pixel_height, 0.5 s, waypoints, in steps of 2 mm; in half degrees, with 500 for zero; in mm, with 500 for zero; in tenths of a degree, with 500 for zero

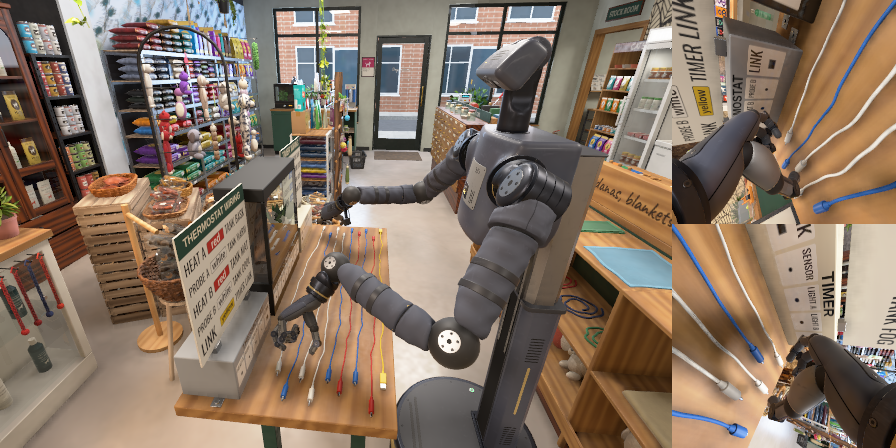R -16 606 1340, 15 78 60, -99 10 12, 37, tips 15 8 120, 16 78 110, 6 43 74, -10 40 66, -21 39 59. L -97 608 606, 3 79 -62, 99 -11 -9, 37, tips 15 -9 119, 16 -78 110, 6 -43 75, -10 -40 66, -21 -39 60. Base. Camera 1526, 0 41 91, 100 0 0

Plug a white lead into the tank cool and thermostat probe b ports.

R330223458500502504473t502522487i501486498m500500500r500500500l500499500 L290353457500498504474t502479487i501514498m500500499r500500500l500500500 B500500500
